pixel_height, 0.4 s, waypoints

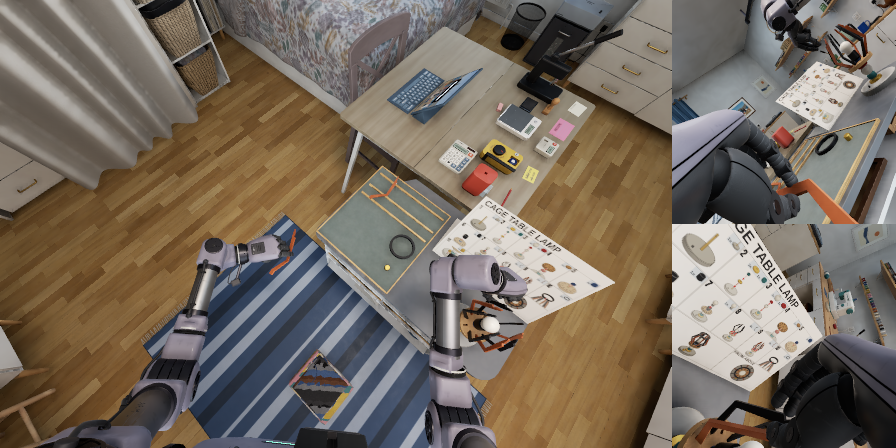R 427 706 70, 21 88 -43, 91 -1 42, 13, tips 14 33 124, 22 61 125, 5 61 125, -12 42 60, -28 39 54. L -162 833 219, 50 84 22, -84 53 -12, 0, tips 14 -37 123, 21 -56 125, 5 -45 63, -12 -43 56, -28 -41 50. Base. Head 5 69. Camera 1006, 0 93 36, 100 0 0

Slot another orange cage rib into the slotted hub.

R484276333521457520501t500499501i500501500m500501501r500499506l500499504 L312241212512524485500t503488496i499510496m500500500r500500500l500500500 B500500500
